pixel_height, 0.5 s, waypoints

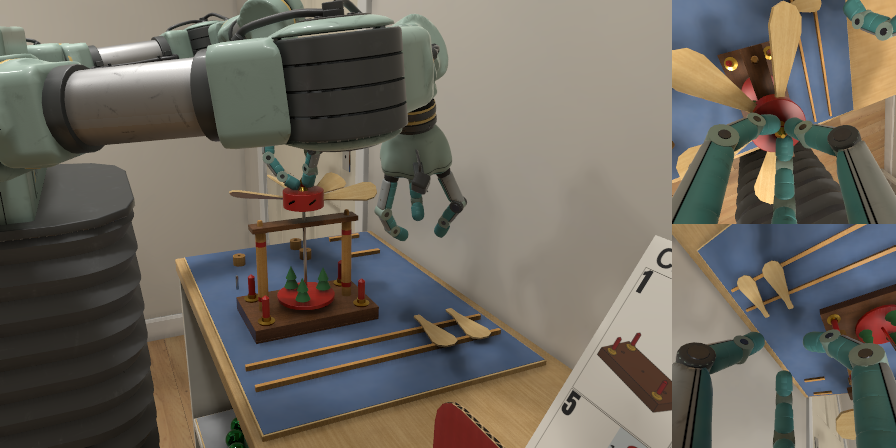R 118 259 757, 14 96 24, -84 -1 54, 43, tips 0 -30 146, 25 14 146, -25 15 146. L -48 213 828, 18 96 -23, 59 -29 -75, 8, tips 0 9 146, 12 -6 146, -12 -6 146. Base. Camera 447, 0 32 95, 100 0 0

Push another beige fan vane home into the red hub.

R436278111485545516499t500500500i500500500m500500500 L303178234500500500492t499498499i494503497m505502498 B500500500
